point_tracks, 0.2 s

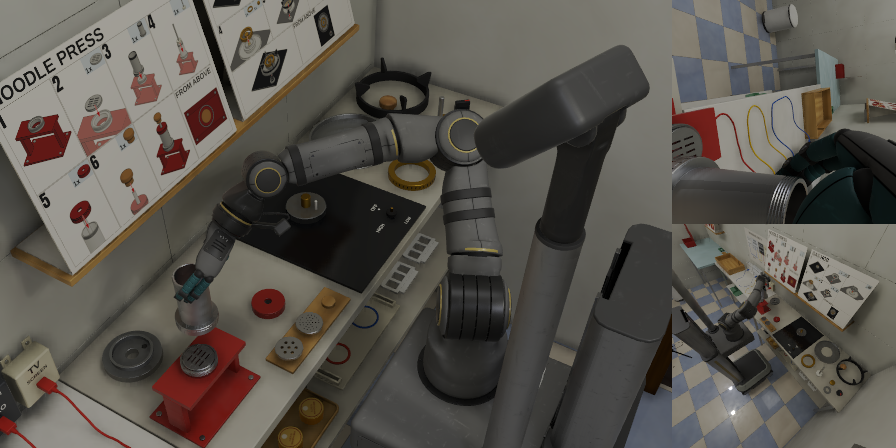R -229 95 1261, -54 50 68, -27 66 -70, 48, tips 13 8 104, 18 68 105, 3 69 105. Base. Camera 1186, 0 -73 -69
0: (225.2, 246.3, 1.180)
1: (200.6, 267.2, 1.285)
2: (183.6, 297.4, 1.238)
3: (0.013, 0.008, 0.104)
4: (0.018, 0.068, 0.105)
5: (0.003, 0.069, 0.105)
base: (0.000, 0.000, 0.000)

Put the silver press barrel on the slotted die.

0: (226.9, 270.8, 1.172)
1: (196.1, 297.0, 1.266)
2: (187.2, 322.5, 1.228)
3: (0.014, 0.033, 0.100)
4: (0.017, 0.051, 0.102)
5: (0.003, 0.059, 0.103)
